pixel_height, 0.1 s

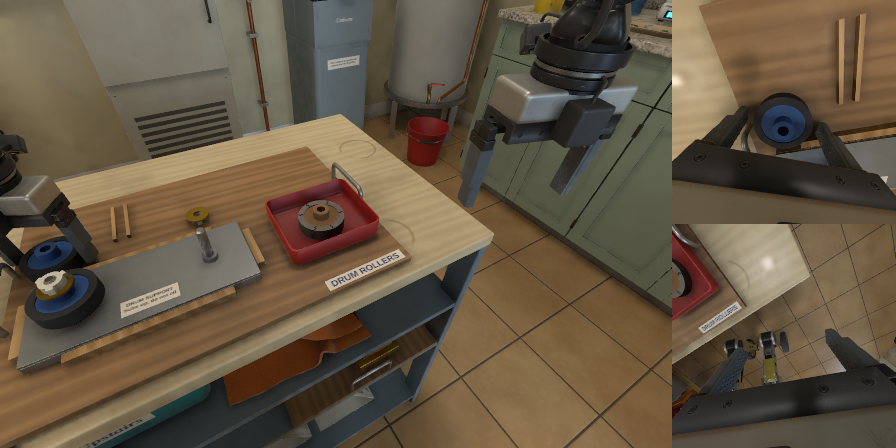R 207 223 299, 0 100 0, 98 0 19, 110. L -413 354 312, 0 100 0, 100 0 7, 94. Base. Camera 386, 0 68 73, 100 0 0

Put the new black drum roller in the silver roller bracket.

L051254032500500500460 B500500500
